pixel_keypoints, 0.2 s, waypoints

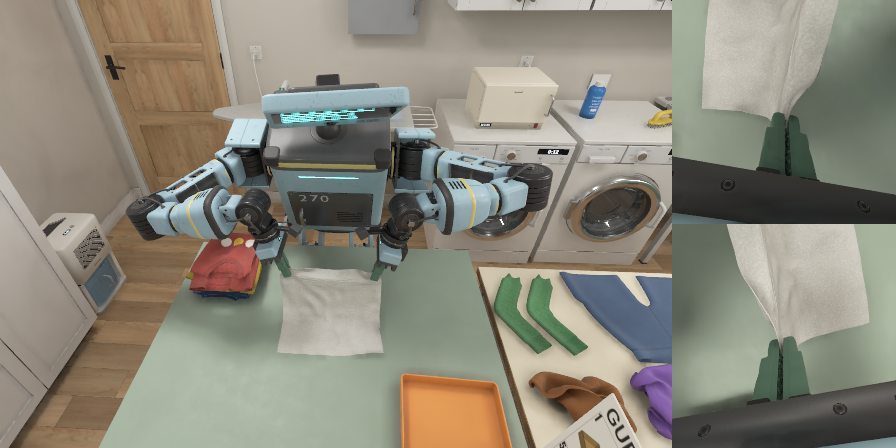R -131 125 1007, 31 79 53, -8 57 -82, 2. L 103 133 993, -28 77 57, 8 -58 81, 2. Base. Camera 869, -1 -78 -62

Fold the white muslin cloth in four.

R435518524453565521451570528 L554523525538570522538576528 B500500500
